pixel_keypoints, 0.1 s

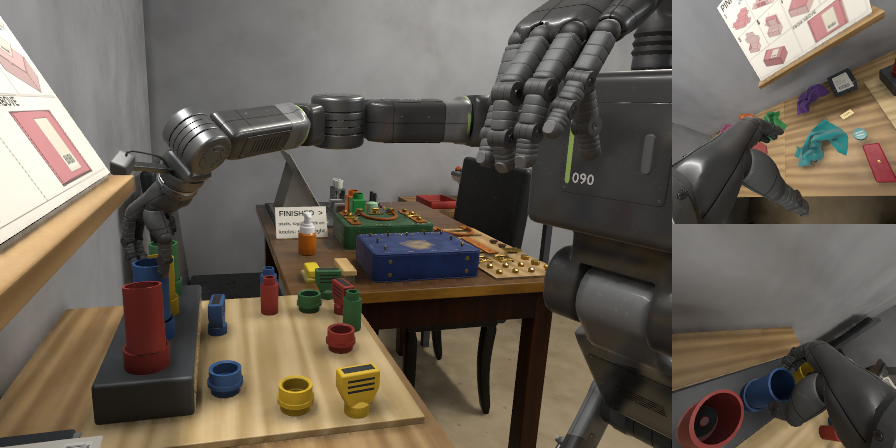R -286 63 793, -2 97 23, -80 -15 58, 44, tips 15 16 124, 24 75 125, 6 75 125, -10 42 56, -22 42 51. L 162 -58 396, -2 97 22, 84 -10 54, 96, tips 15 12 123, 21 -106 124, 4 -106 125, -13 -107 122, -28 -104 102. Base. Camera 434, 2 -97 -22

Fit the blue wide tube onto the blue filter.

R310451502324569507306560497t503534491i498482496m500483495r500500500l501499501 L726140500750383500657389500 B500500500
